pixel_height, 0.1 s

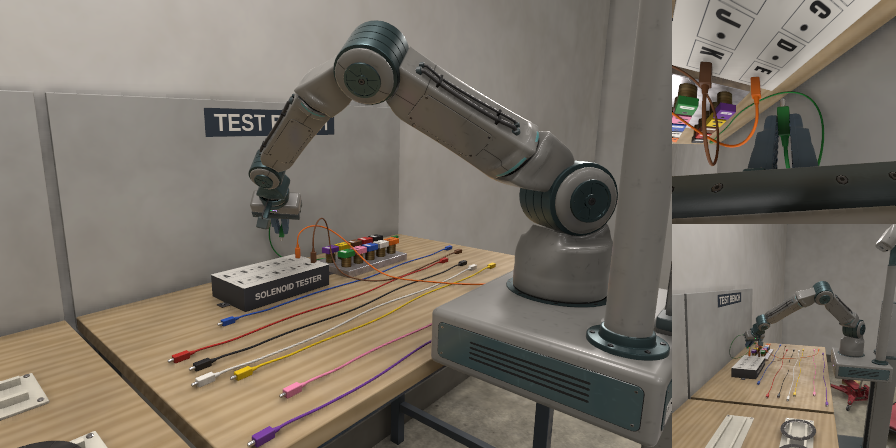R -139 233 1111, 1 72 69, -99 -6 8, 11. Base. Camera 377, 0 20 98, 100 1 0

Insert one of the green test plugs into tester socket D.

R281238116511494494489 B500500500
